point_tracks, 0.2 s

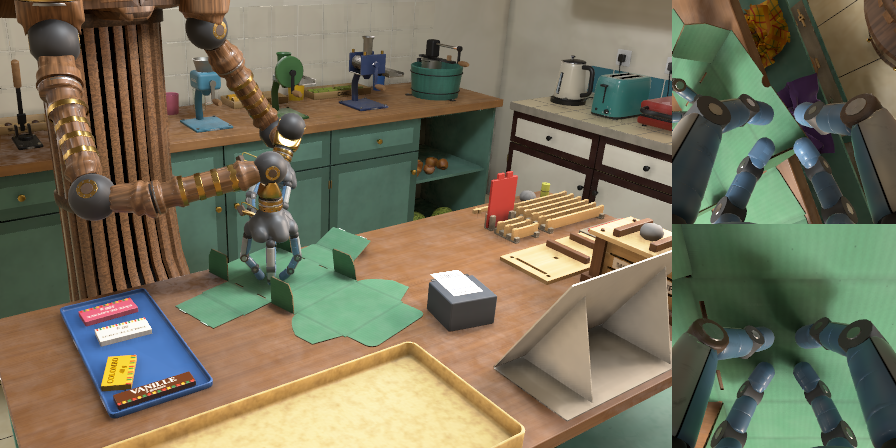R -165 126 1705, -3 92 39, 100 0 7, 36, tips 0 -27 179, 29 0 179, 0 28 179, -28 0 179. L -210 -14 1877, -29 94 -17, -76 -12 63, 36, tips 0 28 179, 28 0 179, 0 -28 178, -28 0 179. Base. Camera 807, 2 -92 -39
0: (270.1, 229.5, 1.658)
1: (259.6, 272.5, 1.703)
2: (281.6, 272.3, 1.707)
3: (0.000, -0.027, 0.179)
4: (0.029, 0.000, 0.179)
5: (0.000, 0.028, 0.179)
6: (-0.028, 0.000, 0.179)
10: (273.4, 178.5, 1.897)
11: (253.7, 217.1, 1.895)
12: (267.5, 219.4, 1.859)
13: (0.000, 0.028, 0.179)
14: (0.028, 0.000, 0.179)
15: (0.000, -0.028, 0.178)
16: (-0.028, 0.000, 0.179)
base: (0.000, 0.000, 0.000)

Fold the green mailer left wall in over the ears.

0: (269.6, 234.3, 1.663)
1: (257.0, 277.2, 1.708)
2: (283.7, 276.9, 1.712)
3: (0.000, -0.032, 0.182)
4: (0.033, 0.001, 0.181)
5: (-0.002, 0.035, 0.182)
6: (-0.033, 0.000, 0.182)
10: (271.6, 187.3, 1.898)
11: (251.9, 225.9, 1.896)
12: (265.7, 228.3, 1.860)
13: (0.000, 0.028, 0.178)
14: (0.028, 0.000, 0.178)
16: (-0.028, 0.001, 0.179)
